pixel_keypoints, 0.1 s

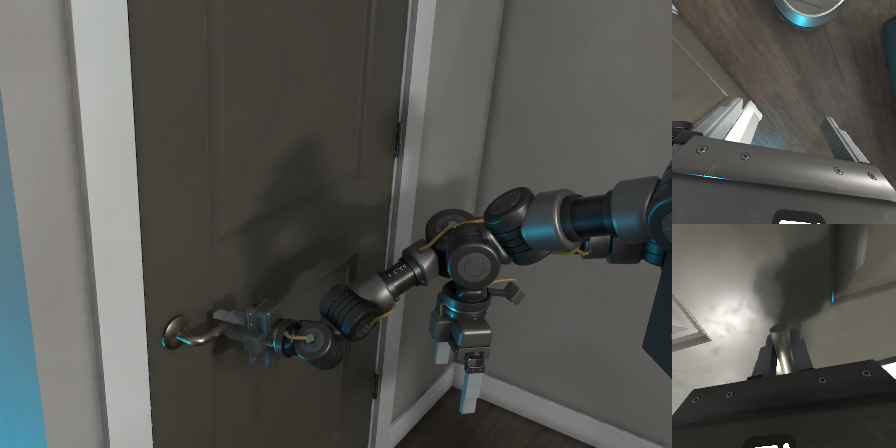R -212 183 1438, -89 -14 44, 3 93 36, 19. L 176 231 1149, -6 91 42, 18 42 -89, 110. Camera 1685, 5 -91 -42

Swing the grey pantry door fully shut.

R439666501384640503385653499 L626628500
